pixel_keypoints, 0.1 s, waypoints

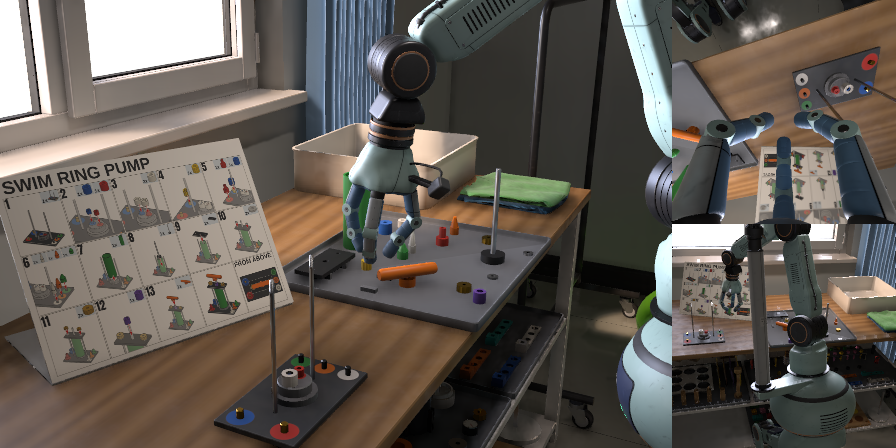R 52 33 1086, -12 93 34, -95 -2 -30, 28, tips 0 -22 146, 19 11 146, -19 11 146. Base. Camera 565, 0 -95 -32

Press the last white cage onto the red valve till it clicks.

R562390591562505585535504587t500500500i500500500m500500500 B500500500
